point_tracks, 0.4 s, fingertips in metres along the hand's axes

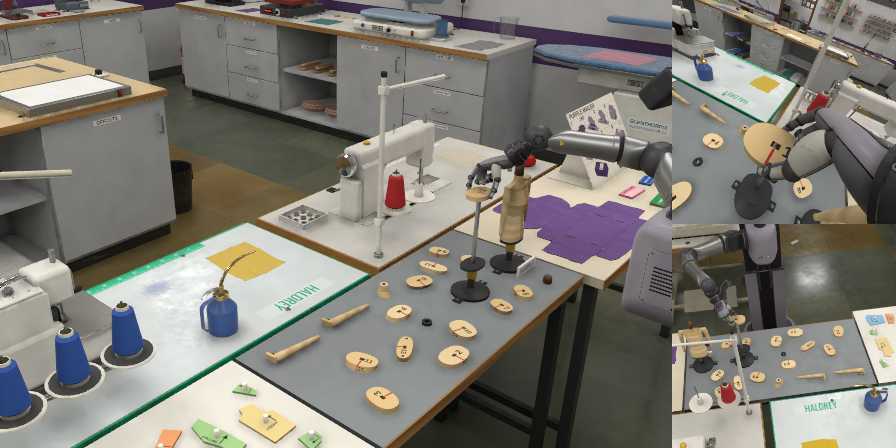R 380 -86 1869, -34 94 2, -74 -28 61, 35, tips 13 6 105, 13 71 106, 5 38 53, -8 36 46. Base. Camera 1795, 0 -90 -43
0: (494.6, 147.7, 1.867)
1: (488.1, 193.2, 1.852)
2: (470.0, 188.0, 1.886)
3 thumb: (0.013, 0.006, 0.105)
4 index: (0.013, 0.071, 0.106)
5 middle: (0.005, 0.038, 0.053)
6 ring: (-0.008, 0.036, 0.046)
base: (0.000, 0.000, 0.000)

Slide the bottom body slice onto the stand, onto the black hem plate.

0: (491.7, 174.8, 1.900)
1: (482.8, 219.0, 1.890)
2: (470.0, 214.9, 1.915)
3 thumb: (0.015, 0.029, 0.102)
4 index: (0.015, 0.049, 0.103)
5 middle: (0.005, 0.037, 0.054)
6 ring: (-0.008, 0.035, 0.047)
